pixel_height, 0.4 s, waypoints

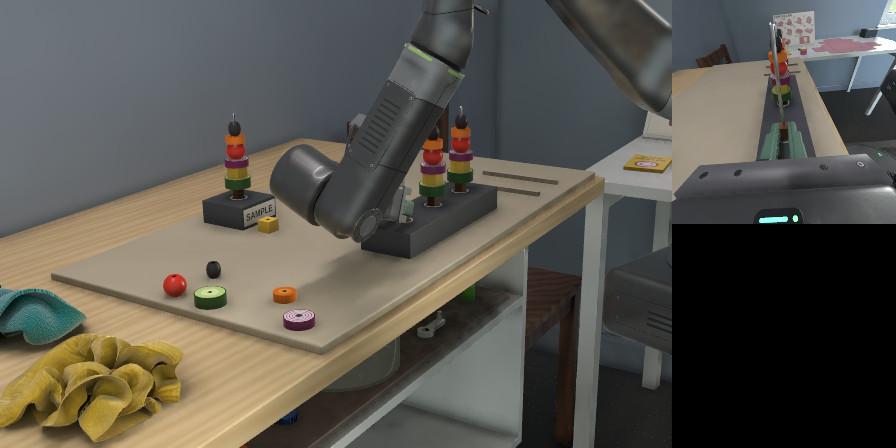R 77 390 1271, 53 38 76, 82 0 -57, 11. Base. Camera 461, -1 31 95, 100 3 0

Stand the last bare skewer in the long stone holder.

R398211063500500500517 B500500500
